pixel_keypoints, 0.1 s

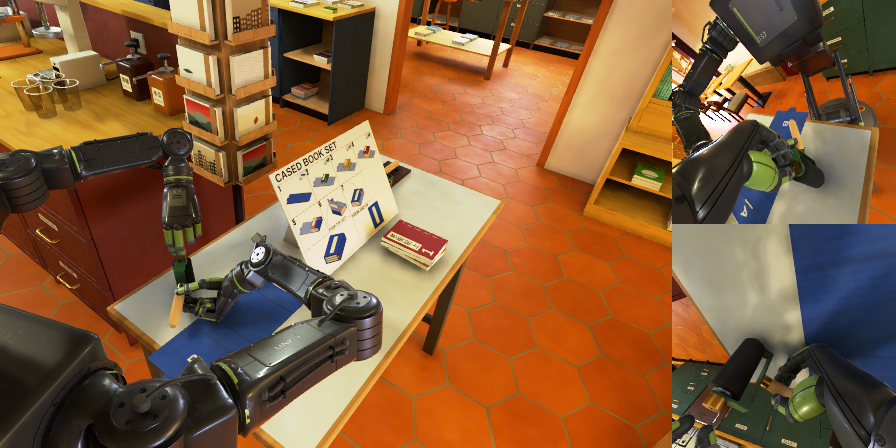R -338 162 949, -99 4 -11, -3 80 60, 14, tips 15 30 124, 24 59 125, 8 61 124, -10 43 56, -22 41 51. L -349 51 953, -7 82 57, -24 -57 79, 6, tips 15 -36 125, 23 -57 125, 6 -58 125, -10 -40 66, -22 -39 60. Base. Camera 778, 7 -79 -61

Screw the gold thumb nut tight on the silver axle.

R402603499346603504348612495t503529488i497486495m498487493r500500500l501499501 L333464498339527498346538499t500500500i500501500m500500500r500500500l500500500 B500500500
